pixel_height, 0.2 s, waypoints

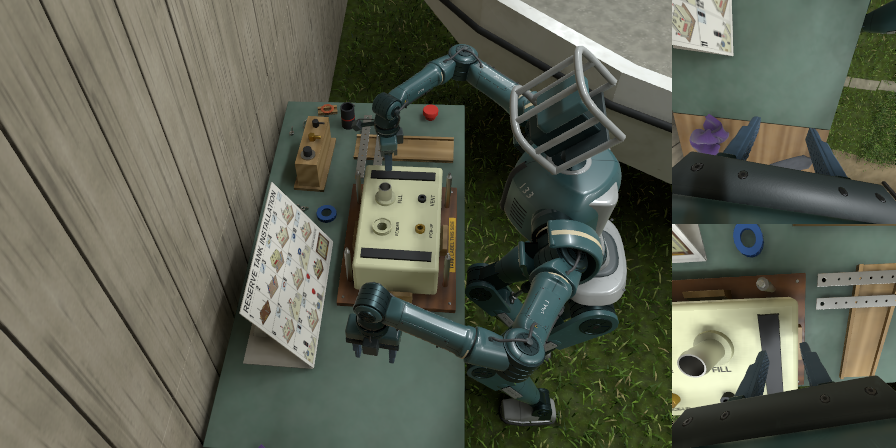R 46 1405 1364, 0 100 0, -6 0 100, 44. L -12 1301 681, 0 100 0, 97 0 -22, 64. Base. Camera 1593, -6 78 63, 100 8 0

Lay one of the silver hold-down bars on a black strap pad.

R377147187500451500500 L374353291500501500500 B499500500
